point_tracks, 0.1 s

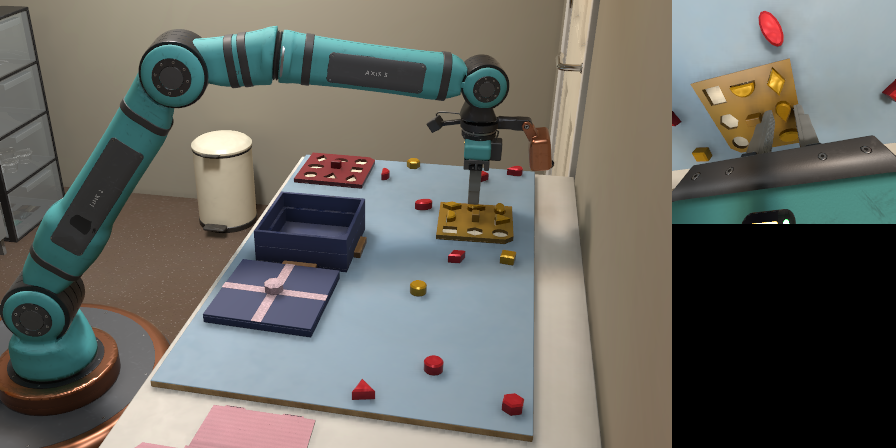R 268 -59 1491, 1 89 46, 18 -46 87, 28. Base. Camera 695, -1 -89 -46
0: (477.4, 134.7, 1.436)
1: (472.6, 198.2, 1.470)
2: (473.1, 187.6, 1.512)
base: (0.000, 0.000, 0.000)

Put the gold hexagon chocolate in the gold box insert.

0: (469.8, 124.6, 1.454)
1: (465.5, 187.9, 1.487)
2: (466.1, 177.0, 1.532)
